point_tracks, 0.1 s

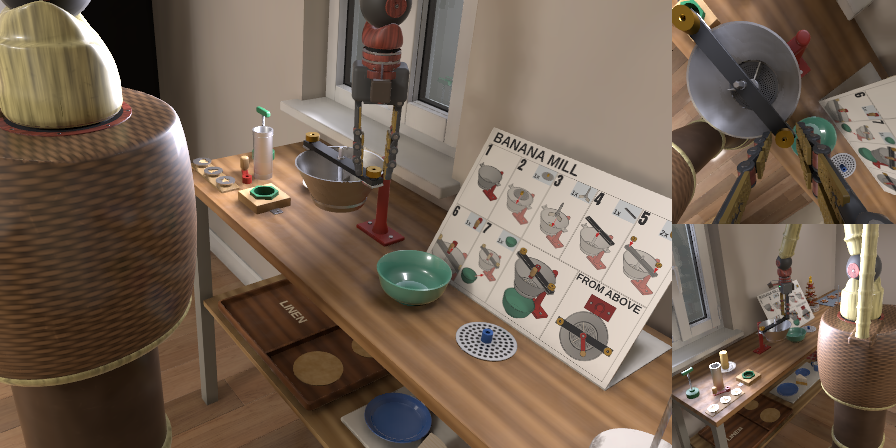R 67 -107 1127, -4 88 48, 100 4 1, 37. Base. Camera 665, 5 -88 -48
0: (377.5, 97.6, 1.069)
1: (356.8, 162.3, 1.126)
2: (388.6, 163.6, 1.127)
base: (0.000, 0.000, 0.000)

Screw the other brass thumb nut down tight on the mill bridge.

0: (377.8, 97.4, 1.069)
1: (358.8, 165.2, 1.114)
2: (386.3, 160.6, 1.138)
